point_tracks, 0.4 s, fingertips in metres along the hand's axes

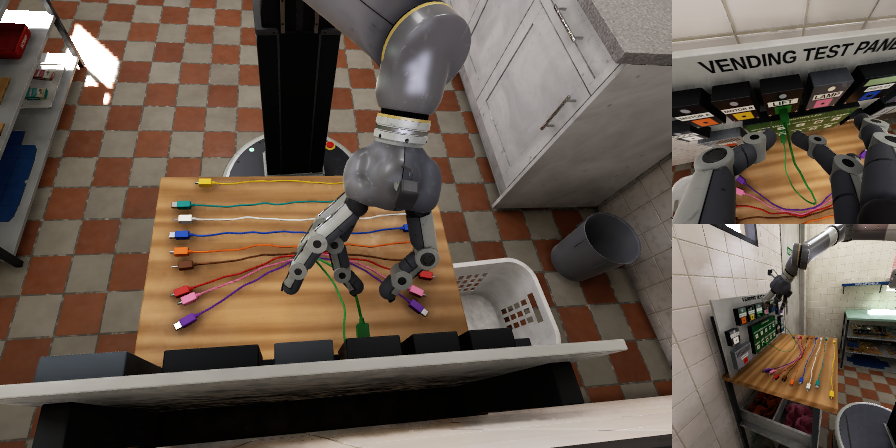R 46 73 486, -14 94 31, -99 -15 0, 19, tips 0 -22 175, 30 99 174, 0 20 177, -30 99 174. Camera 1565, 11 -47 -88
0: (389.1, 188.9, 0.449)
1: (386.8, 282.7, 0.486)
2: (356.3, 278.1, 0.486)
3 thumb: (0.000, -0.022, 0.175)
4 index: (0.030, 0.099, 0.174)
5 middle: (0.000, 0.020, 0.177)
6 ring: (-0.030, 0.099, 0.174)

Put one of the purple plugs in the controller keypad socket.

0: (400.4, 125.3, 0.479)
1: (399.6, 218.3, 0.517)
2: (368.6, 214.1, 0.517)
3 thumb: (0.000, -0.024, 0.176)
4 index: (0.030, 0.123, 0.159)
5 middle: (0.000, 0.022, 0.178)
6 ring: (-0.030, 0.123, 0.159)
